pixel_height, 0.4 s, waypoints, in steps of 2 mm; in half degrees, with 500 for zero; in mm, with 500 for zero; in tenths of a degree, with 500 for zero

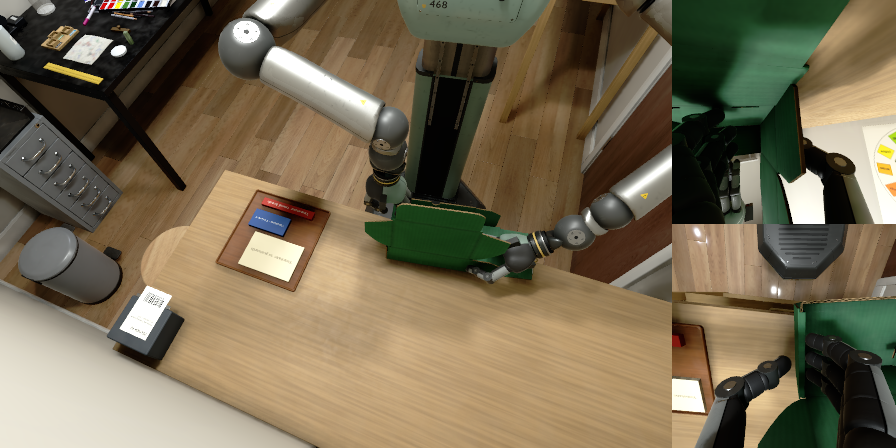R 41 851 493, -1 100 0, 98 2 -20, 16, tips 0 -1 139, 23 33 147, 0 33 147, -23 33 146. L 240 911 355, -84 54 -10, 2 -15 -99, 47, tips 0 2 138, 23 -71 140, 0 -62 147, -23 -62 147. Base. Camera 1774, -8 88 47, 100 9 0

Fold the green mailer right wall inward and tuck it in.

R380212454500500500501t500500500i500500500m500500500r500500500 L469268426496500499499t500498499i500501501m500500500r500501499 B500500500
